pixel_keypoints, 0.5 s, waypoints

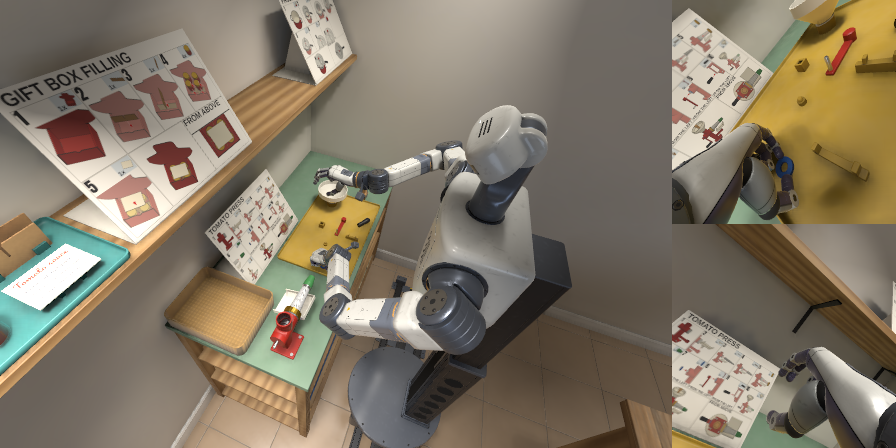R -49 -141 1185, -62 37 69, -68 -69 -24, 51, tips 15 14 124, 23 80 125, 6 80 125, -10 40 66, -21 39 60. L -56 185 1339, -6 69 72, 63 59 -51, 14, tips 17 -26 107, 18 -66 108, 6 -44 68, -10 -40 61, -21 -39 55. Base. Camera 1891, 6 -70 -72

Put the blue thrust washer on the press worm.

R506421500492453499481436501t499499500i500501500m500501499r500500500l500500500 L487534494487562497485557492t500497499i501505498m500499497r500499497l500499498 B500500500
